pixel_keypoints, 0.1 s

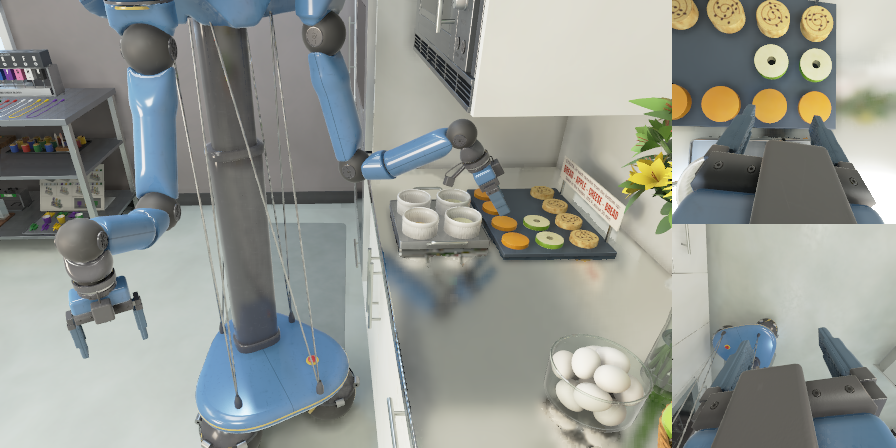R -423 221 899, 1 87 50, -89 24 -40, 94. L 440 -58 1263, 56 75 36, -12 49 -86, 78. Base. Camera 680, -1 -87 -50

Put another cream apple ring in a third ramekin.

R263596500 L656418516681482511676457510 B500500500
